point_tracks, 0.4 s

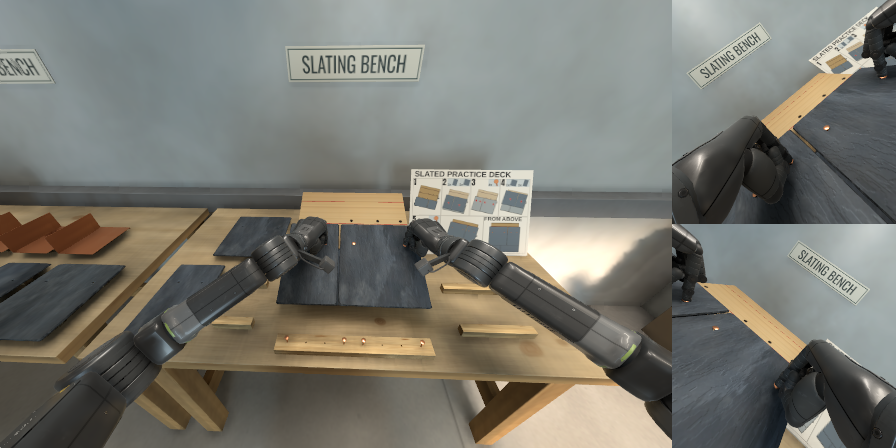R 203 54 641, -17 37 91, -24 -91 32, 0, tips 21 44 80, 18 47 124, 6 44 75, -10 40 66, -22 38 60. L -34 50 650, 22 37 90, -30 91 -30, 0, tips 21 -44 80, 17 -47 124, 6 -44 74, -10 -40 66, -22 -39 60. Base. Head 3 28. Camera 1330, -1 -83 -56
0: (429.3, 227.1, 0.531)
1: (407.3, 245.1, 0.638)
2: (404.9, 238.5, 0.644)
3: (0.021, 0.044, 0.080)
4: (0.018, 0.047, 0.124)
5: (0.006, 0.044, 0.075)
6: (-0.010, 0.040, 0.066)
7: (-0.022, 0.038, 0.060)
10: (310.0, 225.0, 0.542)
11: (322.2, 243.4, 0.647)
12: (324.3, 236.9, 0.653)
13: (0.021, -0.044, 0.080)
14: (0.017, -0.047, 0.124)
15: (0.006, -0.044, 0.074)
16: (-0.010, -0.040, 0.066)
17: (-0.022, -0.039, 0.060)
base: (0.000, 0.000, 0.000)
head: (0.051, 0.489)

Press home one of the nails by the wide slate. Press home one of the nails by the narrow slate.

0: (427.9, 231.0, 0.541)
1: (406.7, 248.4, 0.647)
2: (404.3, 241.9, 0.654)
3: (0.021, 0.044, 0.081)
4: (0.017, 0.048, 0.125)
5: (0.006, 0.044, 0.074)
6: (-0.009, 0.040, 0.066)
10: (310.4, 228.4, 0.551)
11: (321.9, 246.4, 0.656)
12: (324.1, 240.1, 0.662)
14: (0.017, -0.048, 0.124)
